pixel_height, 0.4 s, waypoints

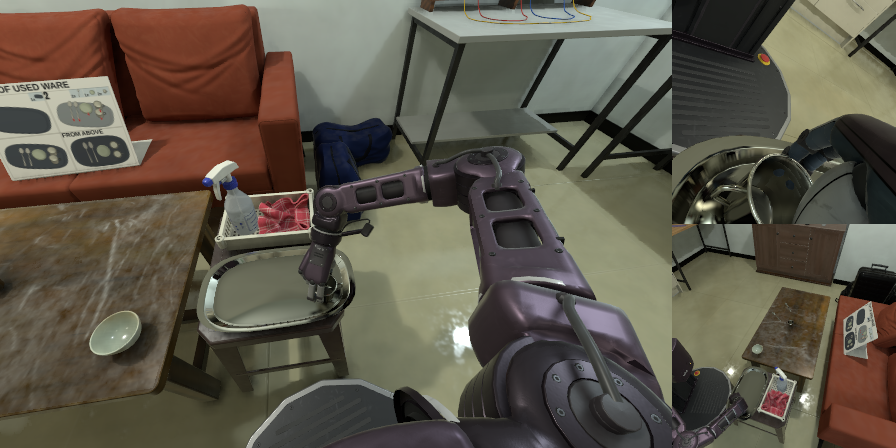R -29 523 270, 0 100 0, -37 0 -93, 42, tips 13 12 104, 20 67 105, 5 66 105, -9 36 47, -18 35 43. Base. Head -24 49. Camera 565, 0 75 66, 100 0 0

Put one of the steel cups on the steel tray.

R322285042500500500510t500494500i500506500m500506500r500500500l500500500 B500500500
